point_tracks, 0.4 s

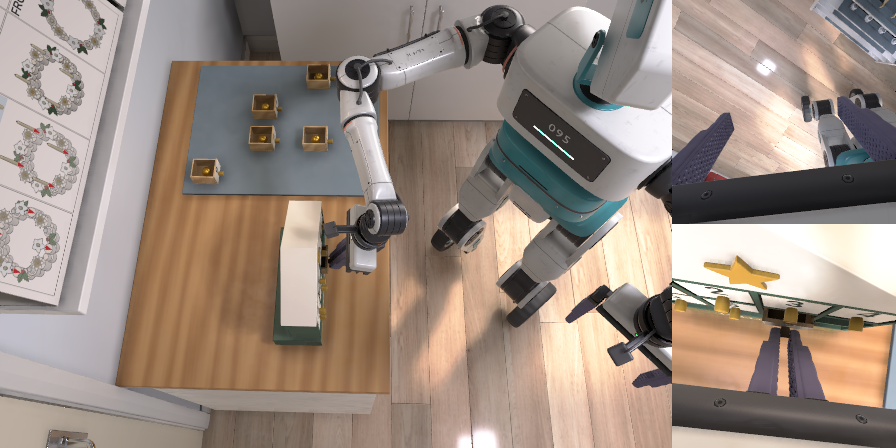R 0 79 1225, -35 35 87, 2 -93 38, 11. L 446 203 921, 3 39 92, -65 -69 31, 128. Base. Camera 2126, -3 -39 -92
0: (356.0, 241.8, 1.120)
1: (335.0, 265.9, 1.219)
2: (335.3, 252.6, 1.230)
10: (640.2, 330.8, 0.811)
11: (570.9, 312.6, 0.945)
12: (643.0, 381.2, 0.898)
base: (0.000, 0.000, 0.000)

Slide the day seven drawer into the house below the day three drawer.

0: (349.3, 241.2, 1.120)
1: (328.8, 267.8, 1.217)
2: (329.3, 249.7, 1.233)
10: (640.2, 330.8, 0.811)
11: (570.9, 312.6, 0.945)
12: (643.0, 381.1, 0.898)
